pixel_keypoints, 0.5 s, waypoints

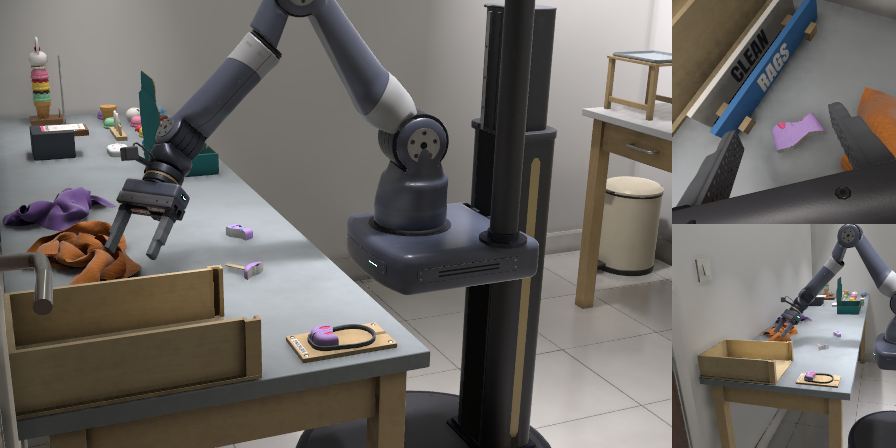R -343 40 1467, -29 86 -41, -92 -12 38, 73. Base. Camera 1321, 1 -95 -31

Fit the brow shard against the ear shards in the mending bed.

R318485505 B500500500
